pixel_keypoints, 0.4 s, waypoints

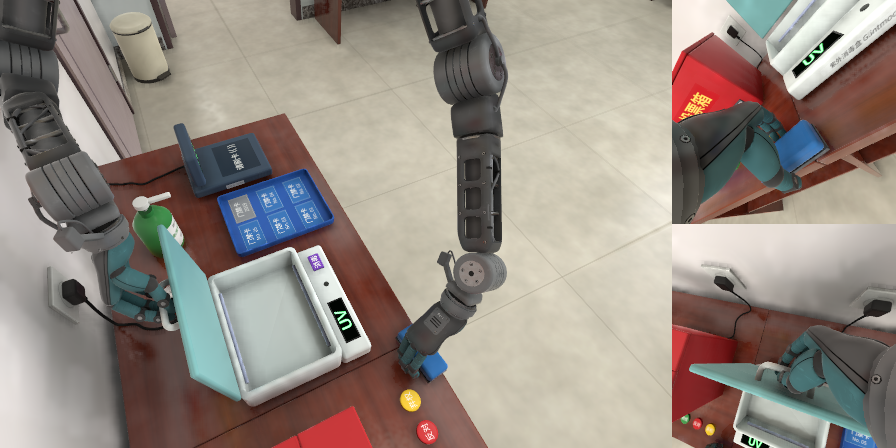R -256 130 591, 75 51 41, -65 66 38, 0, tips 16 48 121, 23 55 124, 5 42 119, -10 43 56. L 177 261 781, 10 72 69, 84 -43 33, 66, tips 15 -6 125, 21 -87 125, 4 -87 125, -12 -88 122. Base. Camera 809, 1 -58 -81

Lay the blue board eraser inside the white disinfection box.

R259569503340616499333631503t504535477i496478487m500501504r500500501 L588641500596676496573700505t500489500i500513500m500513500r500513500 B500500500
